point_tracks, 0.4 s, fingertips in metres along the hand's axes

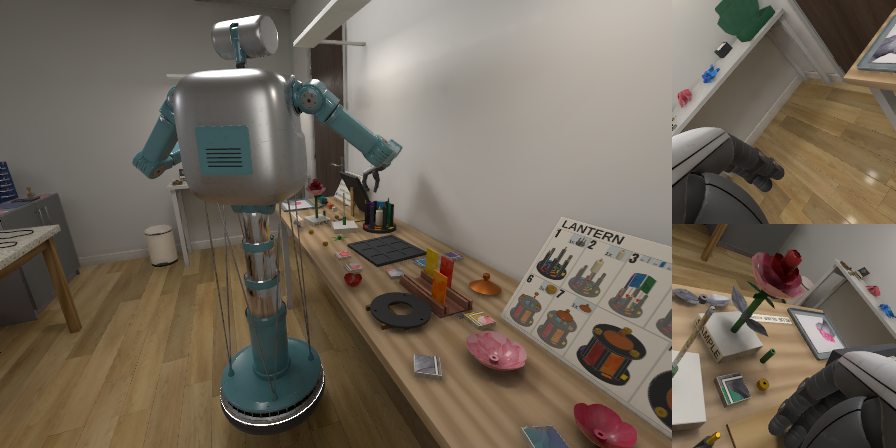R 172 -171 1510, 2 95 32, -78 -18 60, 30, tips 15 24 125, 21 69 125, 3 69 126. L -624 -235 1606, 3 95 31, 9 30 -95, 96, tips 15 12 123, 21 -106 124, 4 -106 125. Base. Camera 499, -3 -95 -31
0: (370.4, 163.5, 1.472)
1: (374.4, 188.8, 1.495)
2: (365.8, 187.6, 1.525)
3 thumb: (0.015, 0.024, 0.125)
4 index: (0.021, 0.069, 0.125)
5 middle: (0.003, 0.069, 0.126)
10: (212.0, 154.6, 1.570)
11: (212.2, 179.9, 1.551)
12: (218.5, 176.2, 1.662)
13 thumb: (0.015, 0.012, 0.123)
14 index: (0.021, -0.106, 0.124)
15 middle: (0.004, -0.106, 0.125)
base: (0.000, 0.000, 0.000)

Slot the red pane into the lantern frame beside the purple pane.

0: (370.3, 161.6, 1.471)
1: (374.4, 186.9, 1.493)
2: (365.8, 185.9, 1.523)
5 middle: (0.004, 0.070, 0.126)
10: (212.0, 154.6, 1.570)
11: (212.2, 179.9, 1.552)
12: (218.5, 176.2, 1.662)
